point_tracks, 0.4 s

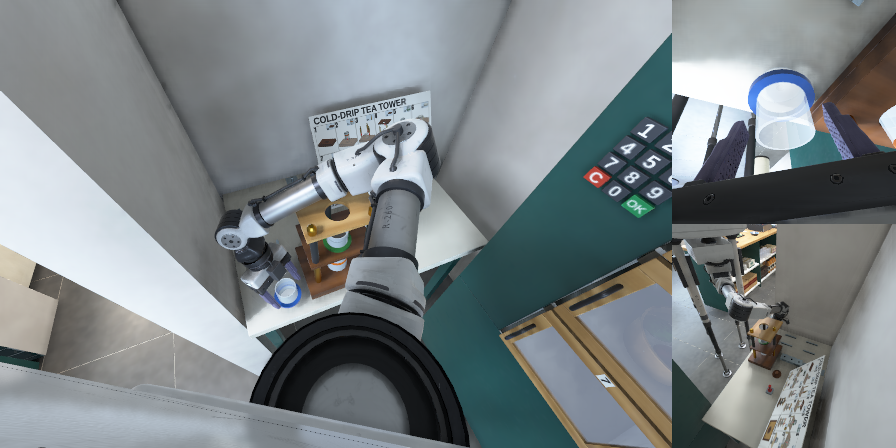R -129 168 677, 35 70 62, 49 -70 51, 78. Base. Head 9 54. Camera 1446, 0 -59 -81
0: (260.4, 259.8, 0.602)
1: (273.3, 304.9, 0.651)
2: (295.8, 273.3, 0.702)
base: (0.000, 0.000, 0.000)
head: (0.163, 0.942)

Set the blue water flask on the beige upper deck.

0: (260.2, 259.7, 0.602)
1: (273.5, 304.2, 0.652)
2: (295.3, 273.6, 0.701)
